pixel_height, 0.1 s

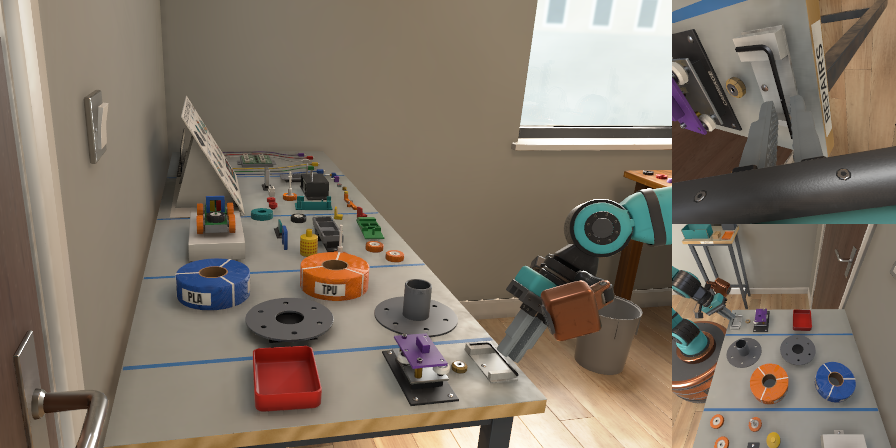R 287 462 780, -50 85 -16, 83 53 17, 13. Base. Camera 494, 1 32 95, 100 -4 0

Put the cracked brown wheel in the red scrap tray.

R506340046501525490500 B500500500
